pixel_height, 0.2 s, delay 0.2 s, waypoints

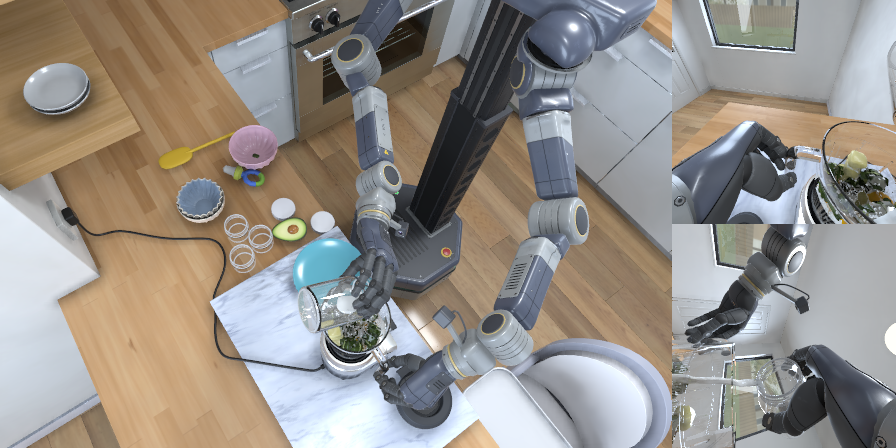R 52 765 236, -59 28 -75, 53 -57 -63, 68, tips 18 6 125, 21 88 125, 3 89 126, -13 88 122, -28 85 109. L 118 893 132, -54 79 29, 48 0 88, 10, tips 15 -30 124, 22 -56 126, 4 -53 124, -12 -49 122, -28 -51 109. Camera 1210, 3 90 44, 100 -3 0

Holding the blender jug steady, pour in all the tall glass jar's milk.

R356296449500497519485t498536494i500482499m501490499r500497500l500500500 L384372317500499500490t501490498i499509497m500501500r500500500l500500500
